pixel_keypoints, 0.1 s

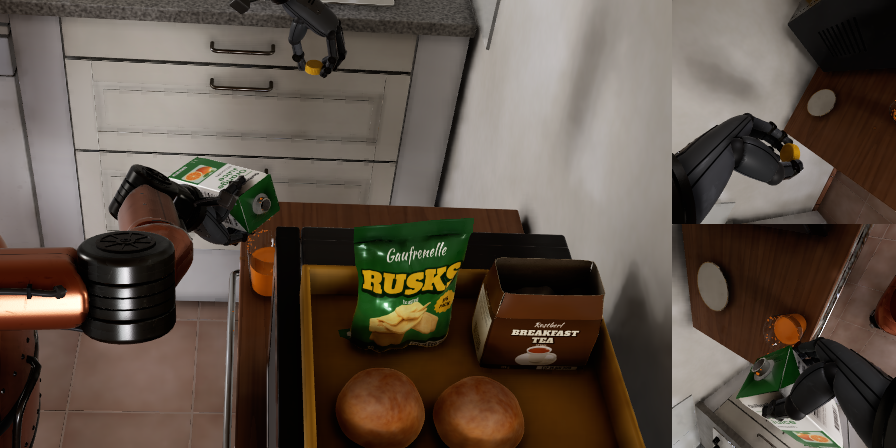R -130 -29 1449, 54 -48 69, 3 83 55, 58, tips 3 5 103, 19 74 105, 4 77 106, -10 80 102. L -34 -234 1478, -8 73 67, -96 -23 13, 20, tips 12 -24 104, 17 -57 105, 3 -56 105, -11 -52 102. Camera 2019, 9 -73 -68

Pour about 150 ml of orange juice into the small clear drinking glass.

R358534501412446502410496499t511542490i499474497m499480497r499495500 L482158500468261499485266501t501487496i500509498m501505498r500500500
